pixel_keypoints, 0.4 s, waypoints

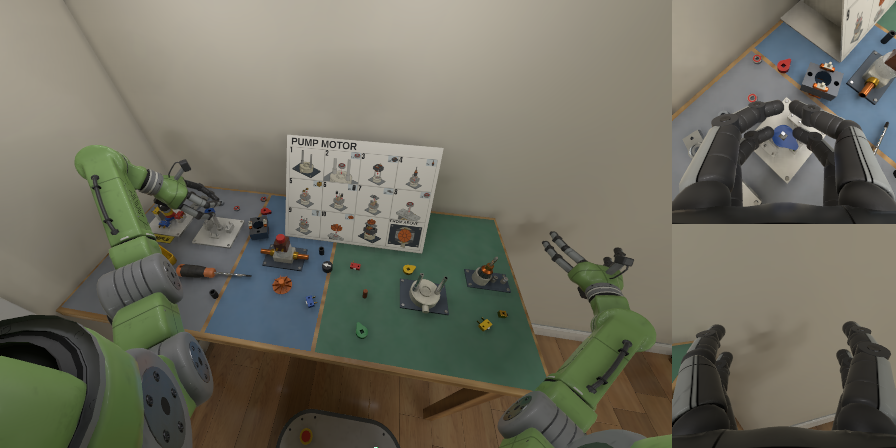R 667 66 700, 36 -60 72, 93 28 -24, 126, tips 18 -74 147, 18 74 147, -18 74 147, -18 -74 147. L -361 -55 753, 54 28 80, 52 64 -57, 4, tips 18 12 144, 18 -8 142, -18 -19 146, -18 19 146. Base. Camera 631, 0 -67 -75

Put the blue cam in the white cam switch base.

R758584499t500500500i500500500m500500500r500500500 L338450513380475514379471507t500500500i500500500m500512496r500489496 B500500500
